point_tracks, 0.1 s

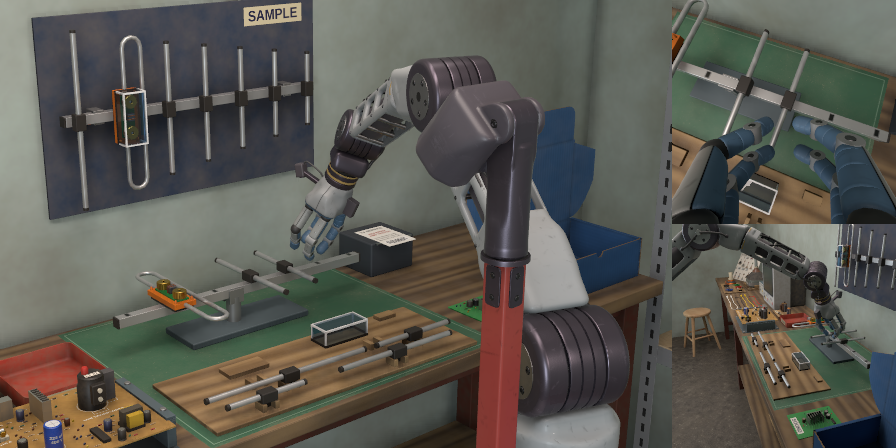R -51 40 2006, -38 78 49, 50 -27 82, 20, tips 18 -19 146, 18 18 146, -18 19 146, -18 -19 146. Base. Camera 806, 0 -95 -31
0: (331.9, 193.1, 1.947)
1: (302.2, 247.1, 1.989)
2: (313.3, 241.0, 2.022)
3: (0.018, -0.019, 0.146)
4: (0.018, 0.018, 0.146)
5: (-0.018, 0.019, 0.146)
6: (-0.018, -0.019, 0.146)
base: (0.000, 0.000, 0.000)

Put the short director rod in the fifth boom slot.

0: (355.1, 198.7, 1.929)
1: (324.1, 256.3, 1.955)
2: (330.8, 248.6, 1.996)
3: (0.018, -0.020, 0.147)
4: (0.018, 0.021, 0.147)
5: (-0.018, 0.021, 0.146)
6: (-0.018, -0.021, 0.146)
base: (0.000, 0.000, 0.001)
